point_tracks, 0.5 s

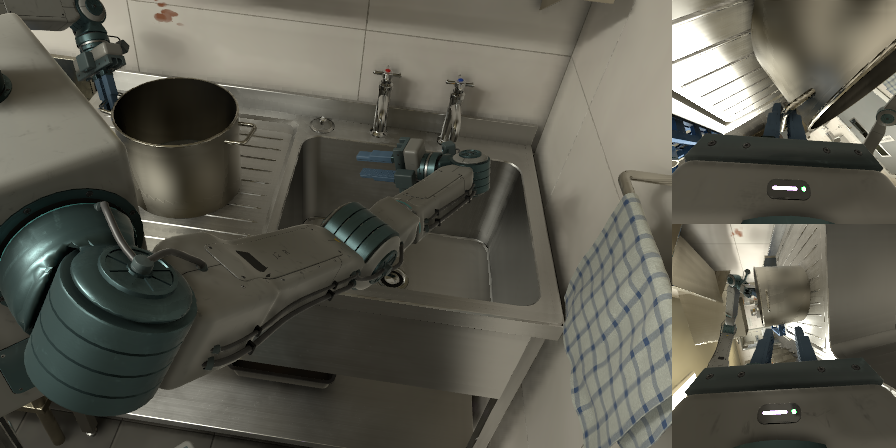R 58 -117 1167, -89 -12 43, 20 76 62, 30. L -494 -262 1300, 28 96 2, 83 -23 -51, 9. Camera 1197, 7 -72 -69
0: (422.8, 168.6, 1.115)
1: (362.4, 153.2, 1.152)
2: (366.6, 173.9, 1.183)
10: (95.1, 51.4, 1.298)
11: (114.7, 101.9, 1.292)
12: (106.4, 106.3, 1.307)

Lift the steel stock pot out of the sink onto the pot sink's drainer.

0: (421.3, 168.1, 1.114)
1: (361.0, 152.8, 1.150)
2: (365.2, 173.5, 1.181)
10: (93.6, 52.0, 1.300)
11: (111.6, 103.1, 1.297)
12: (105.8, 106.1, 1.307)
